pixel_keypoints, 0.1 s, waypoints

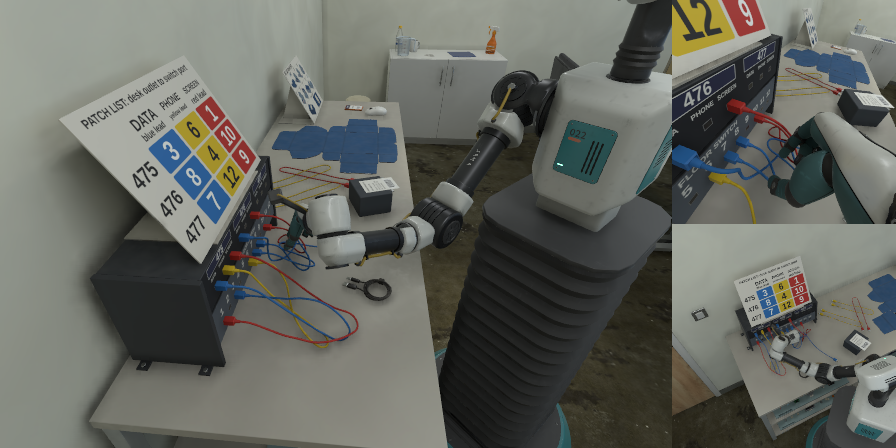R -110 35 886, -47 65 60, 6 -66 75, 14, tips 15 26 124, 15 67 125, 7 43 73, -10 40 66, -21 39 60. Base. Camera 683, 0 -81 -58

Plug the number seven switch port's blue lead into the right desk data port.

R474468497454526502455515496t500501500i500500500m500500500r500500500l500500500 B500500500
